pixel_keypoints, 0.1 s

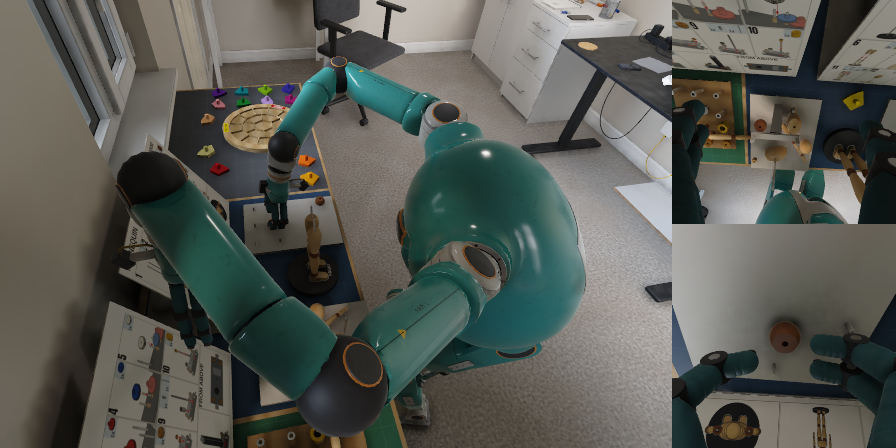R -178 -15 1068, -23 71 66, 36 70 -62, 39, tips 0 -28 130, 12 27 131, -12 28 131. L -217 113 609, -4 68 73, -22 -72 66, 126, tips 0 75 145, 12 -74 147, -12 -74 147. Base. Camera 822, 4 -68 -73

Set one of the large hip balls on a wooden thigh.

R441447509432485510438510506t500500500i500500500m500500500 L343533500 B500500500
